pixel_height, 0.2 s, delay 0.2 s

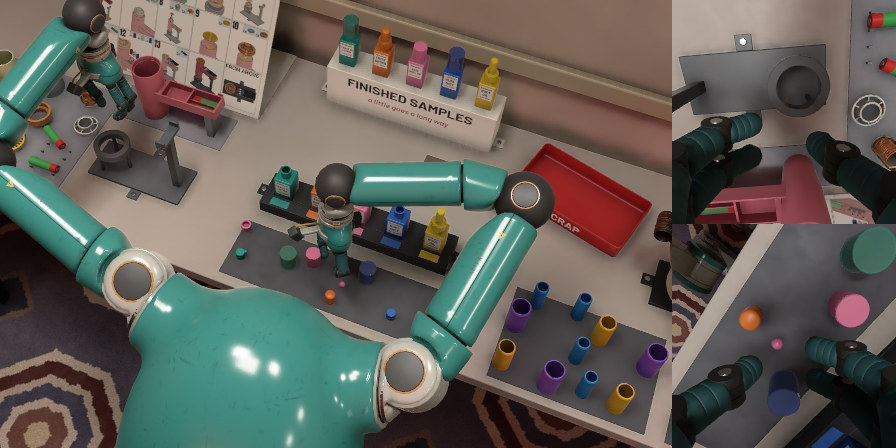R 21 1428 858, -1 100 -1, -30 0 95, 27, tips 0 -23 146, 12 22 147, -12 22 147. L -411 1337 1146, 0 100 0, -86 0 50, 28, tips 0 23 146, 12 -22 147, -12 -22 146. Base. Camera 1520, 1 84 55, 100 -2 0

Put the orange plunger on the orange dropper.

R334285054499450501499t500500500i500500500m500500500 L110104183500500500501t500500500i500500500m500500500 B500500500
